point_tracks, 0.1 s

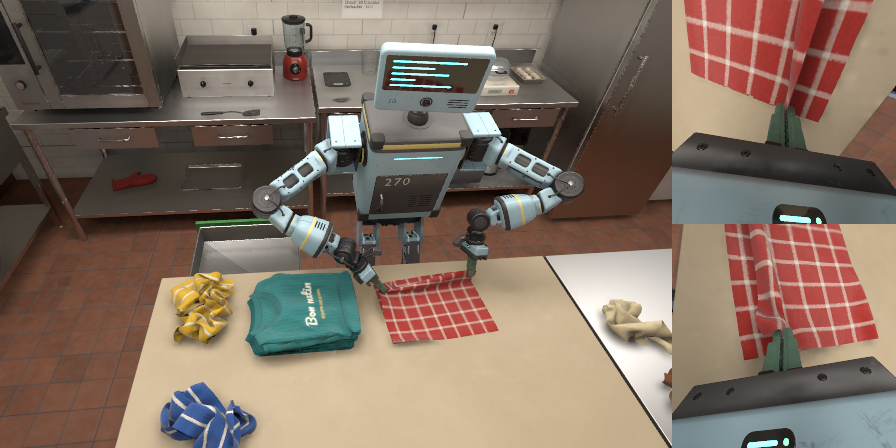R 166 227 1458, 65 66 38, 20 33 -92, 2. L 501 180 1528, -2 94 34, -20 -34 92, 2. Base. Camera 2004, 3 -75 -67
0: (360.5, 266.0, 1.413)
1: (380.8, 285.4, 1.468)
2: (382.7, 288.3, 1.448)
10: (473.7, 241.6, 1.488)
11: (467.8, 270.1, 1.538)
12: (470.8, 272.7, 1.518)
base: (0.000, 0.000, 0.000)

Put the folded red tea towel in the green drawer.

0: (360.5, 266.4, 1.421)
1: (380.6, 286.1, 1.475)
2: (382.3, 288.8, 1.457)
10: (473.2, 242.9, 1.493)
11: (467.2, 271.1, 1.544)
12: (470.0, 273.6, 1.526)
